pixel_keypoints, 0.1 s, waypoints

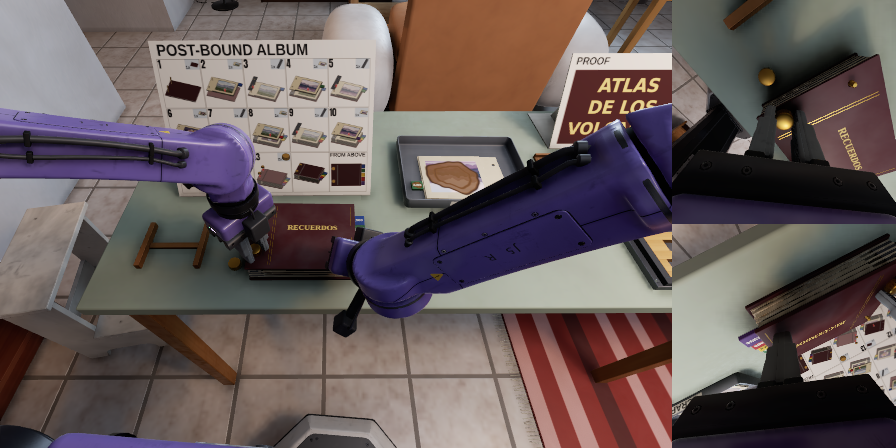R 17 49 565, -22 -3 97, -95 -23 -23, 0. L -144 42 572, 0 60 80, 65 -61 46, 23. Base. Head 4 53. Camera 545, 0 -60 -80

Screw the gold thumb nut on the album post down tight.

R530557505515545505502540504 L401469502426535484408534519 B500500500 E500500
